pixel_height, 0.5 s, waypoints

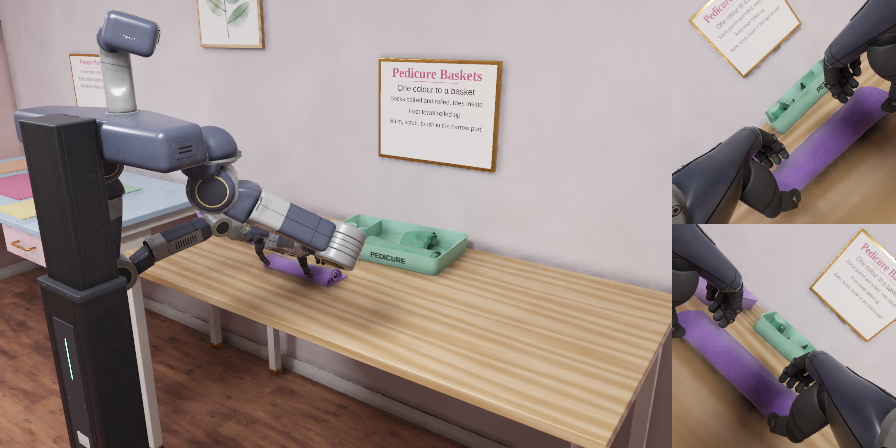R -77 694 1648, 20 93 31, 43 -37 83, 44, tips 15 17 124, 21 76 125, 4 76 125, -13 77 122, -28 79 109. L -206 695 1747, 25 93 27, -69 37 -62, 44, tips 15 -17 125, 21 -76 126, 4 -76 125, -12 -77 122, -27 -79 109. Base. Camera 751, -1 32 95, 100 2 0

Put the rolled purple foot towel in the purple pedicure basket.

R314275030505500497501t500500500m500500500l500500500 L274262030505500496501t500500500l500500500 B500500500
